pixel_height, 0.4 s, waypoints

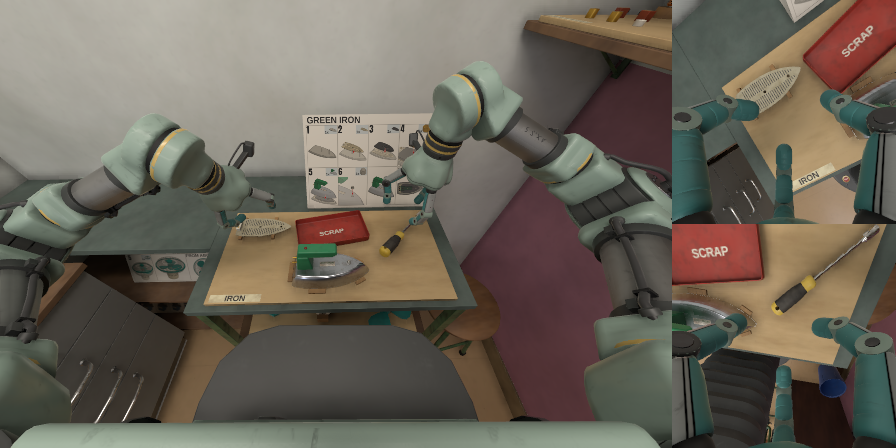R 167 360 378, -10 99 8, 93 13 -36, 69, tips 0 -48 147, 34 20 147, -34 19 147. L -201 366 388, 11 87 49, 99 -9 -8, 62, tips 0 48 147, 30 -17 137, -30 -17 137. Base. Camera 561, 0 75 67, 100 0 0

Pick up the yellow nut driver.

R400221111489541490484t500510500i498498500m502499500 L252205191503490506471t500480486i490506496m510506496 B500500500
